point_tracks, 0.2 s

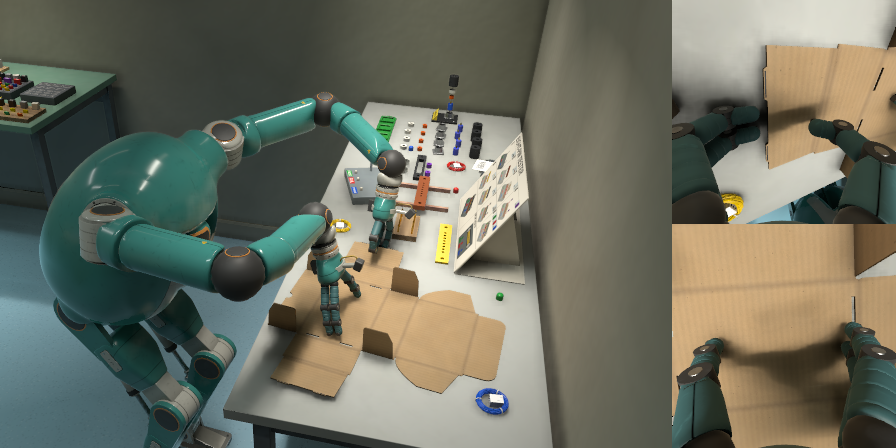R 22 198 1420, 28 89 35, -37 44 -82, 126, tips 0 -78 144, 12 74 147, -12 74 147. L 108 71 1642, -14 96 23, -32 18 -93, 48, tips 0 33 129, 12 -32 131, -12 -32 131. Base. Camera 943, 3 -85 -53
0: (329.4, 263.7, 1.378)
1: (355.4, 292.4, 1.480)
2: (332.5, 327.7, 1.360)
3: (0.000, -0.078, 0.144)
4: (0.012, 0.074, 0.147)
5: (-0.012, 0.074, 0.147)
10: (383.4, 206.0, 1.614)
11: (372.6, 252.8, 1.610)
12: (379.2, 247.1, 1.674)
13: (0.000, 0.033, 0.129)
14: (0.012, -0.032, 0.131)
15: (-0.012, -0.032, 0.131)
base: (0.000, 0.000, 0.000)

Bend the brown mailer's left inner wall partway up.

0: (329.5, 265.7, 1.382)
1: (355.0, 295.0, 1.483)
2: (332.2, 329.7, 1.362)
3: (0.000, -0.074, 0.146)
10: (383.4, 206.0, 1.614)
11: (372.7, 252.7, 1.610)
12: (379.3, 247.1, 1.673)
14: (0.012, -0.032, 0.130)
15: (-0.012, -0.031, 0.131)
